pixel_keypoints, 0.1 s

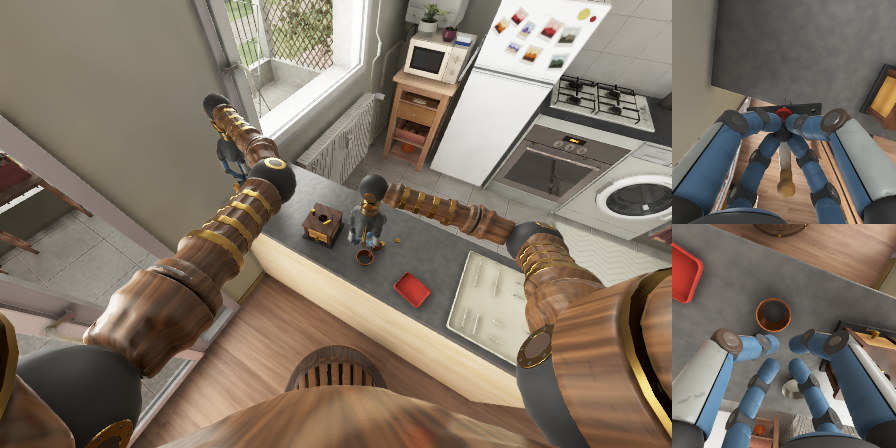R 107 55 909, 0 56 83, -54 -70 47, 24, tips 0 -22 179, 22 0 178, 0 22 178, -22 0 179. L -379 -212 980, 0 56 83, 84 -45 31, 17, tips 0 17 178, 18 -1 178, 0 -20 179, -19 0 179. Base. Camera 1865, 0 -56 -83

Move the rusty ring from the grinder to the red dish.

R529493501529524504524514498t500505500i496500500m500496501r505500500 L399388501412422499407425503t498490495i482494490m495535474r530490480 B500500500
